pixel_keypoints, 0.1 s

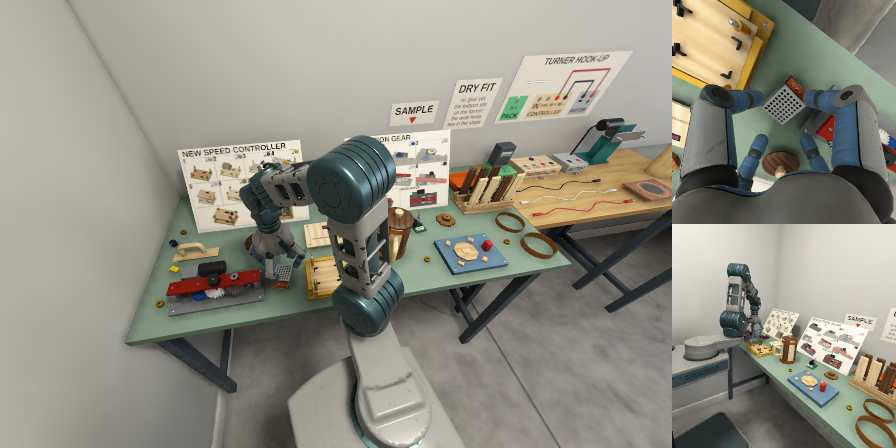R -169 116 749, 0 70 71, -100 -6 6, 76, tips 0 -48 157, 47 0 157, 0 47 158, -47 0 158. Base. Camera 699, 0 -70 -71

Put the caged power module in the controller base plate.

R438522520459563518431559518t500501499i499500499m500499499r501500499
